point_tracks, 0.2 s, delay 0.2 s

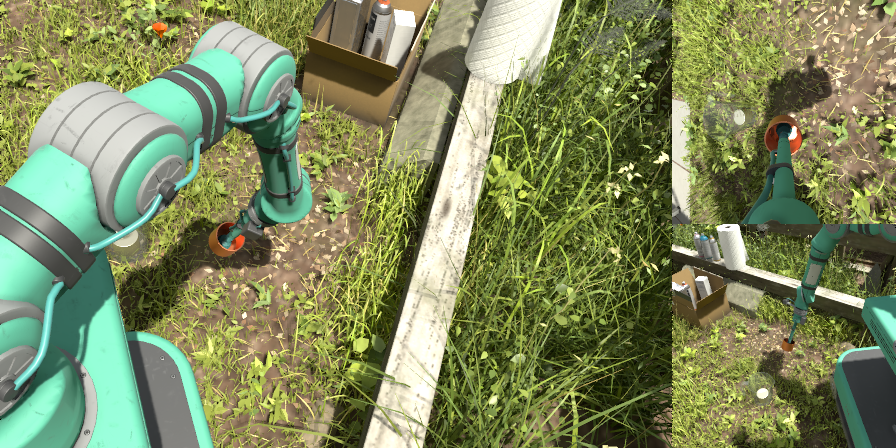R -240 39 1306, -50 30 81, 84 39 37, 0. Camera 1257, 15 -59 -79
0: (244.1, 224.4, 1.209)
1: (218.4, 239.5, 1.302)
2: (226.9, 243.1, 1.310)

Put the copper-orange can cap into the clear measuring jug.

0: (214.3, 204.8, 1.204)
1: (178.2, 215.0, 1.281)
2: (186.0, 219.6, 1.292)
